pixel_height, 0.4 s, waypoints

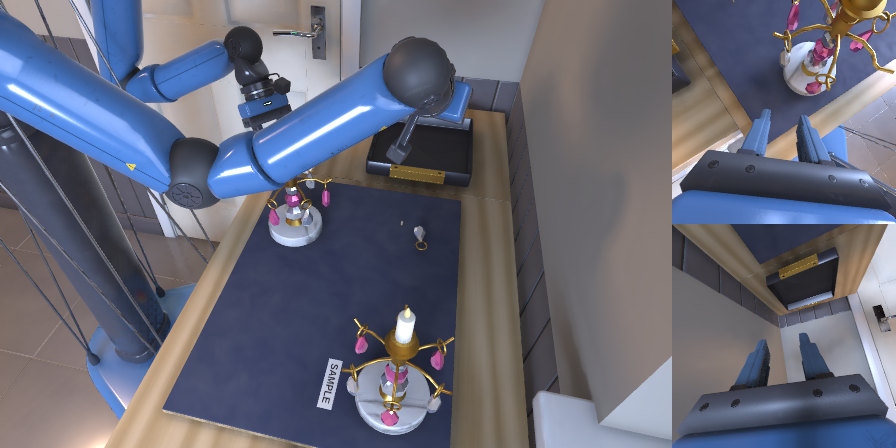R 169 370 627, 35 62 70, -89 0 45, 42. L -122 561 774, 28 87 -41, -82 0 -57, 38. Base. Camera 668, 0 71 71, 100 0 0

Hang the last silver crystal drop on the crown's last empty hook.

R426187134500500500500 L279153107 B500500500
